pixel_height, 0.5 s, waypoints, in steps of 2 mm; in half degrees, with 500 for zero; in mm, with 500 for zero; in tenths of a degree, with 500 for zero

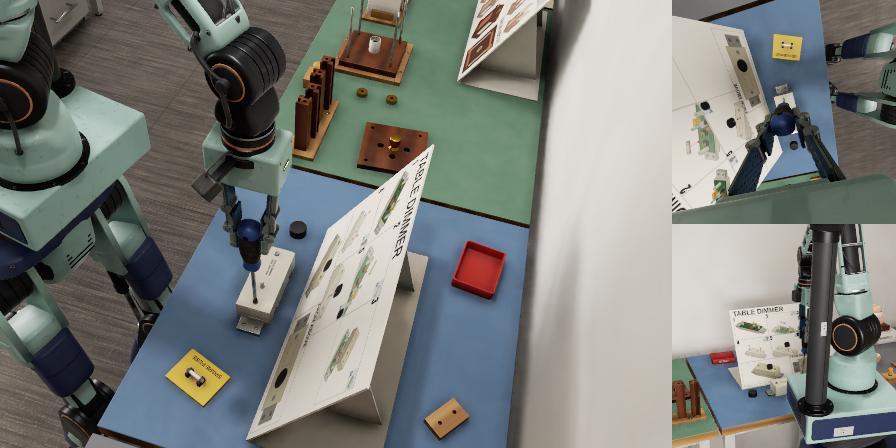R -68 686 565, -1 100 0, -97 -1 26, 31. Base. Camera 1750, 6 76 65, 100 -7 0

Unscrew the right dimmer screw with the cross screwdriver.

R252234531500393500470 B500500500
